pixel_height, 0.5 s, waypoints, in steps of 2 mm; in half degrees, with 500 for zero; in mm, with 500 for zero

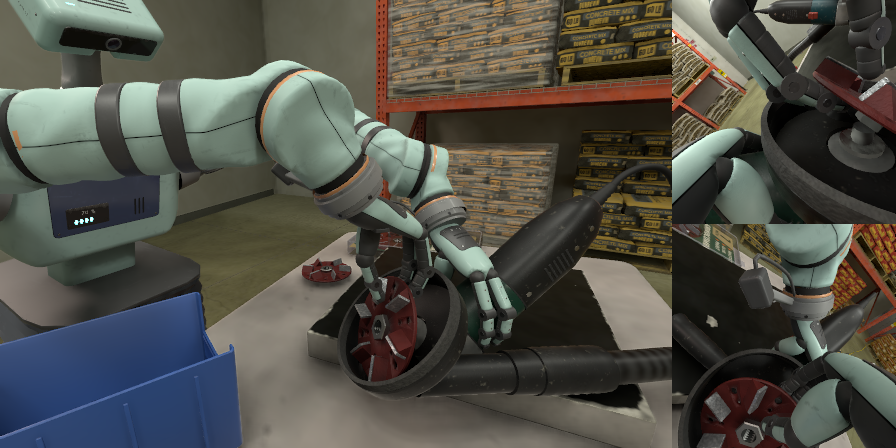R 52 172 334, -3 100 -1, 95 3 32, 12, tips 14 28 104, 18 52 105, 3 52 105. L 143 227 356, 1 99 -11, -46 10 88, 56, tips -1 -6 103, 20 -73 105, 6 -76 105. Camera 1066, -1 27 96, 100 3 0

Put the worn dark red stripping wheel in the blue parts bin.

R382270460500500499488t503530484i499478489m501488494 L463319422499500500485t512455487i498528495m499518497
